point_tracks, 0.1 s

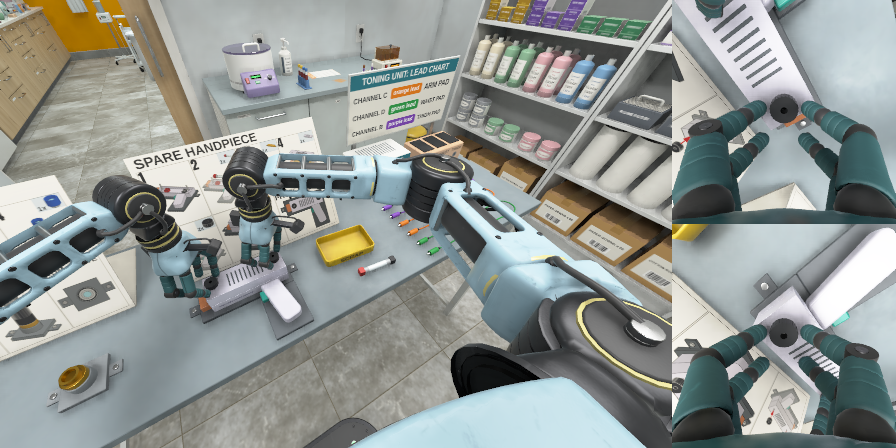R -161 70 566, -8 69 72, -13 71 -69, 31, tips 19 -24 131, 19 23 131, -19 23 131, -19 -24 131. L -281 121 520, 8 70 71, -4 71 -70, 32, tips 19 24 131, 19 -24 131, -19 -23 131, -19 23 131. Base. Camera 534, 0 -70 -72
0: (256.4, 216.2, 0.480)
1: (267.7, 245.1, 0.584)
2: (260.3, 262.8, 0.548)
3: (0.019, -0.024, 0.131)
4: (0.019, 0.023, 0.131)
5: (-0.019, 0.023, 0.131)
6: (-0.019, -0.024, 0.131)
10: (168.5, 244.3, 0.435)
11: (195.2, 292.2, 0.502)
12: (205.5, 270.4, 0.538)
13: (0.019, 0.024, 0.131)
14: (0.019, -0.024, 0.131)
15: (-0.019, -0.023, 0.131)
16: (-0.019, 0.023, 0.131)
base: (0.000, 0.000, 0.000)

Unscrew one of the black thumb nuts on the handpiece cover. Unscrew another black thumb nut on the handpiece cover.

0: (256.0, 215.3, 0.482)
1: (270.8, 244.0, 0.586)
2: (258.5, 260.4, 0.553)
3: (0.019, -0.023, 0.131)
4: (0.019, 0.024, 0.131)
6: (-0.019, -0.023, 0.131)
10: (171.7, 241.2, 0.439)
11: (193.3, 289.7, 0.505)
12: (209.2, 269.0, 0.540)
